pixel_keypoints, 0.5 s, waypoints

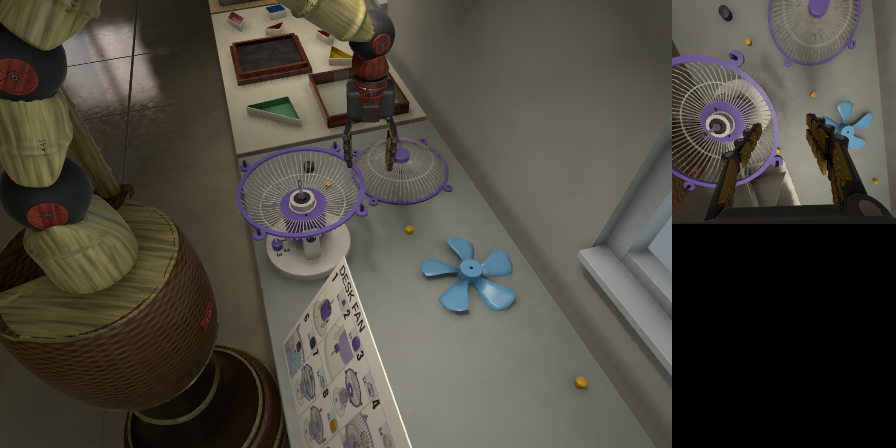R 74 -144 988, 4 67 74, 100 -2 -4, 72. Base. Camera 1684, -5 -66 -75

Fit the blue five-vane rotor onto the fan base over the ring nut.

R595395501569467490606450512 B500500500
